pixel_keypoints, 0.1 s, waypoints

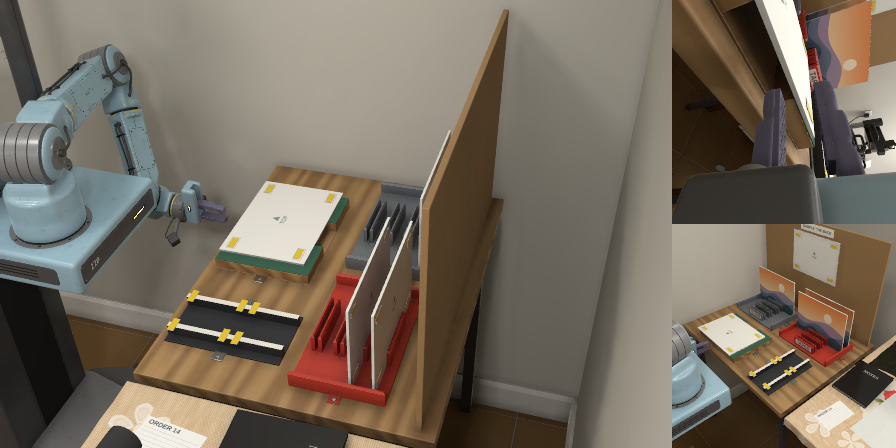R -271 -17 1959, 94 22 -26, -3 -72 -69, 20. Base. Camera 1181, -4 -80 -60

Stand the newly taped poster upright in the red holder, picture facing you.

R341479503386502501384481503 B500500500
